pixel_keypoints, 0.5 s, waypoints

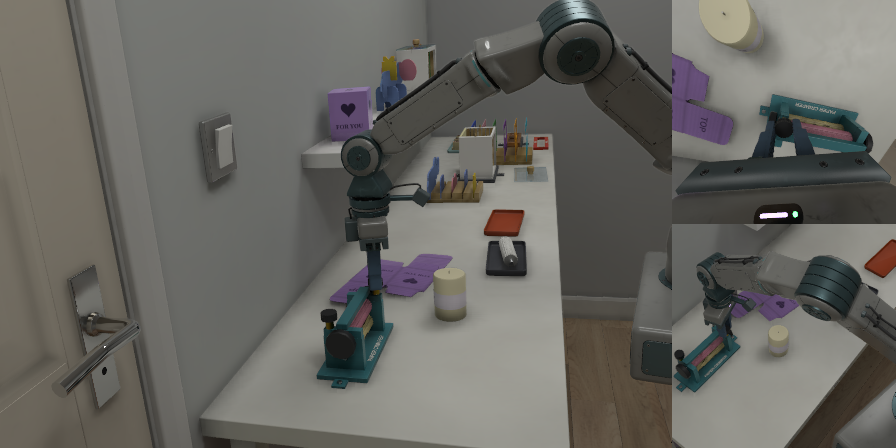R 68 96 1153, 8 95 29, 2 29 -96, 24. Base. Camera 543, -8 -95 -30

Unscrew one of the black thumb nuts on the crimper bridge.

R533483500534579487543583513 B500500500
